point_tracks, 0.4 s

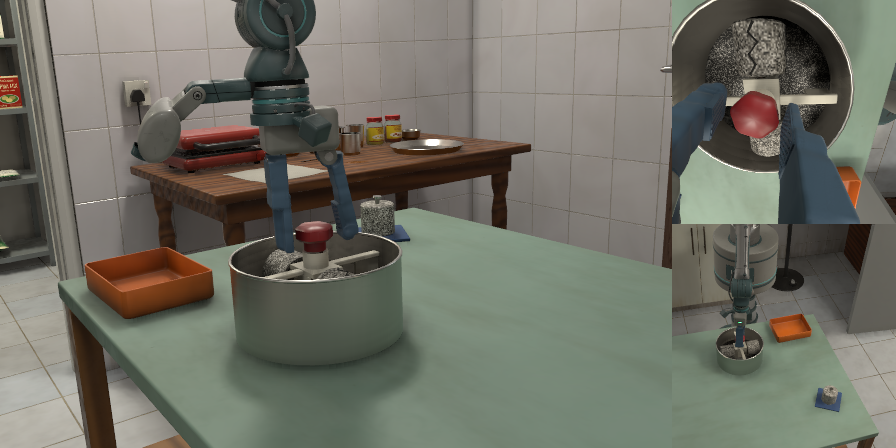R -51 18 785, 6 97 24, -96 12 -25, 57. Camera 1101, -5 -97 -24
0: (282.5, 134.2, 0.756)
1: (322.8, 234.3, 0.794)
2: (257.4, 242.6, 0.775)

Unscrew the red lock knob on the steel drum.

0: (289.6, 131.8, 0.781)
1: (320.8, 237.0, 0.785)
2: (273.5, 229.1, 0.834)
